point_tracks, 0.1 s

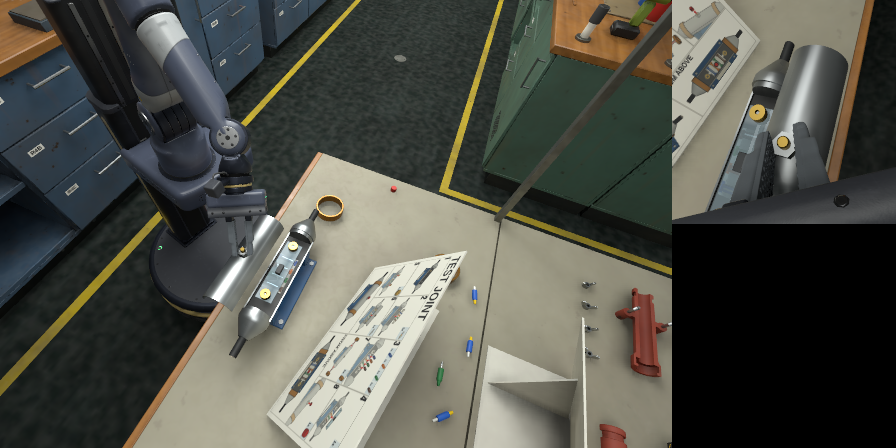R -194 53 682, 4 98 22, -99 6 -12, 19. Base. Camera 785, 8 -56 -83
0: (235.7, 190.7, 0.656)
1: (251.2, 247.6, 0.685)
2: (232.0, 248.9, 0.680)
base: (0.000, 0.000, 0.000)

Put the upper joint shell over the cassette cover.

0: (236.0, 190.2, 0.657)
1: (250.0, 247.2, 0.684)
2: (233.8, 248.4, 0.680)
